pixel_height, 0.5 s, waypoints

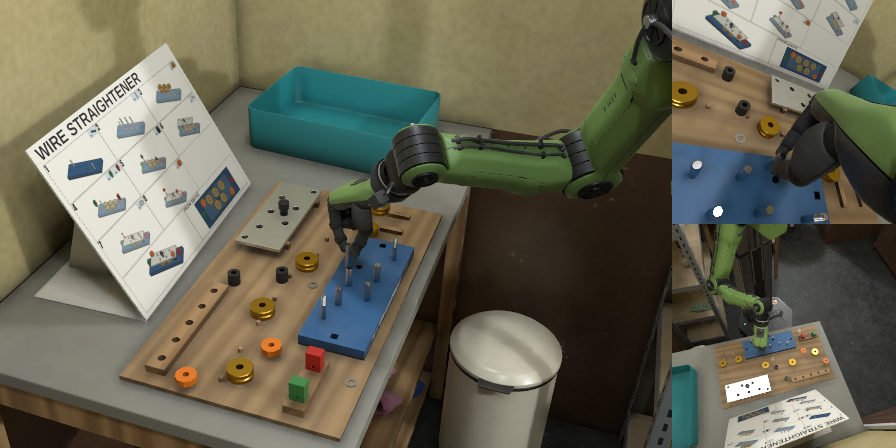R 36 734 1044, -1 100 0, -74 0 68, 0, tips 15 36 124, 17 56 125, 6 44 63, -10 42 56. Base. Camera 808, 1 55 83, 100 -2 0

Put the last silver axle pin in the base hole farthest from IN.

R360242072500509499501t501512496i501488495m500500501r500499501 B500500500
